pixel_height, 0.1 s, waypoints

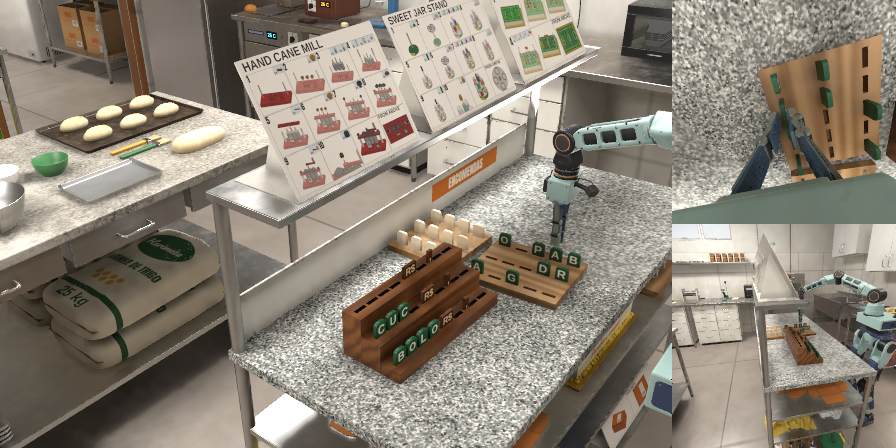R 562 953 1646, -1 100 0, -60 -1 -80, 15. Base. Camera 1046, -2 48 88, 100 4 0

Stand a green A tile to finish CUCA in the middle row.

R556237091500500500501 B500500500
